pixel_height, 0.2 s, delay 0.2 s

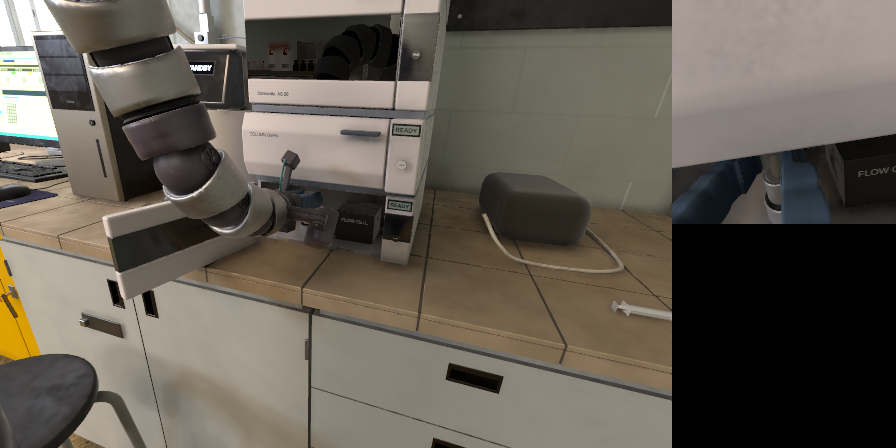R -43 217 724, 31 17 94, 95 0 -31, 24. Camera 312, 1 36 93, 100 -4 0

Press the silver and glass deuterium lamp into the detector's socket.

R314206078500500500476
